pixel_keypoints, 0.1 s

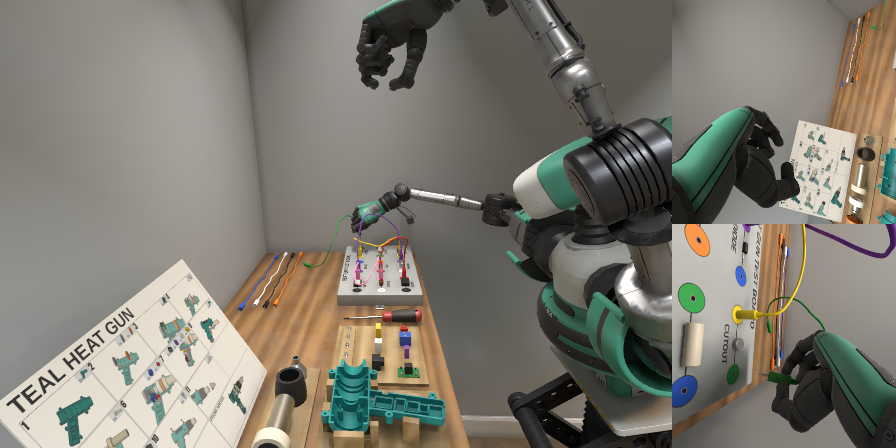R 77 26 1488, -48 57 66, -74 15 -66, 2, tips 17 34 107, 19 56 108, 7 45 66, -10 42 58, -21 41 53. L 66 -197 593, -31 95 9, 67 28 -69, 13, tips 17 -27 107, 17 -66 107, 6 -44 75, -10 -40 66, -21 -39 59. Base. Camera 536, -5 -96 -27

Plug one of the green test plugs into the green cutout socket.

R539488507521514505519515510t500503499i501496498m500500500r500500500l500500500 L569181499550302502536300497t500500500i500500500m499500500r500500500l500500500 B500500500
